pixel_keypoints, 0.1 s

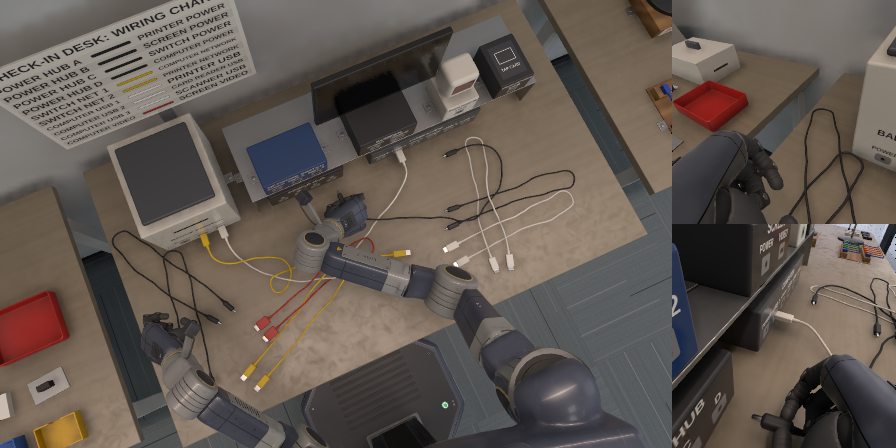R 15 -53 1250, -16 -26 95, 93 -37 6, 1, tips 18 36 106, 19 58 108, 7 45 62, -10 43 56, -22 42 51. L -338 198 1104, 10 -29 95, 98 21 -4, 13, tips 17 -27 107, 17 -67 108, 7 -43 74, -10 -40 66, -22 -39 59. Base. Camera 1996, 0 -19 -98

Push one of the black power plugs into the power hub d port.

R513476507500462507505458506t503525481i505474479m500499501r500500500l501500500 L317680500351641500333635500t500500500i499499500m500500500r500500500l500501500 B500500500
